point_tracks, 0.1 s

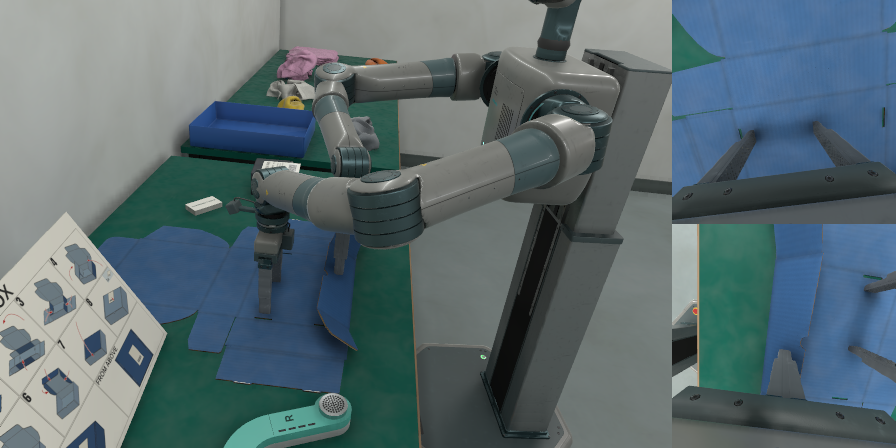R 7 101 1207, -9 87 48, -99 -13 4, 0. L -145 149 1153, -8 87 48, 9 -48 87, 106. Base. Camera 715, 8 -87 -48
0: (343.4, 221.6, 1.149)
1: (342.5, 267.4, 1.206)
2: (333.9, 266.3, 1.207)
10: (270.7, 244.3, 1.095)
11: (275.0, 274.5, 1.208)
12: (263.5, 308.2, 1.098)
base: (0.000, 0.000, 0.000)

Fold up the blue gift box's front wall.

0: (350.6, 220.7, 1.151)
1: (350.0, 266.4, 1.208)
2: (341.4, 265.4, 1.209)
10: (271.2, 247.8, 1.098)
11: (276.0, 277.7, 1.211)
12: (264.4, 311.5, 1.101)
